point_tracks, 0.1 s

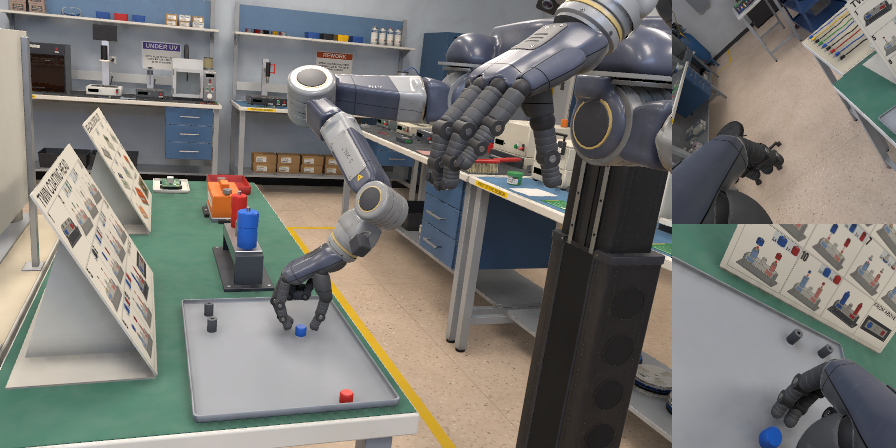R -58 163 1024, -8 96 26, -99 -10 4, 28, tips 15 25 125, 23 69 126, 6 68 125, -10 40 66, -21 39 60. L 147 -46 558, -8 96 26, 96 0 28, 96, tips 15 12 123, 21 -106 124, 4 -106 125, -13 -107 122, -28 -104 102. Base. Camera 1314, 8 -96 -26
0: (305.6, 252.3, 0.992)
1: (314.8, 321.6, 1.023)
2: (286.3, 318.6, 1.025)
3: (0.015, 0.025, 0.125)
4: (0.023, 0.069, 0.126)
5: (0.006, 0.068, 0.125)
6: (-0.010, 0.040, 0.066)
7: (-0.021, 0.039, 0.060)
10: (516.0, 36.3, 0.527)
11: (550.2, 174.5, 0.574)
12: (438.1, 171.4, 0.541)
13: (0.015, 0.012, 0.123)
14: (0.021, -0.106, 0.124)
15: (0.004, -0.106, 0.125)
16: (-0.013, -0.107, 0.122)
17: (-0.028, -0.104, 0.102)
base: (0.000, 0.000, 0.000)

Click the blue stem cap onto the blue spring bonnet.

0: (305.5, 255.6, 0.994)
1: (314.6, 324.7, 1.024)
2: (286.1, 321.7, 1.026)
4: (0.024, 0.069, 0.126)
5: (0.006, 0.068, 0.126)
10: (515.9, 36.3, 0.527)
11: (550.3, 174.4, 0.574)
12: (438.2, 171.3, 0.542)
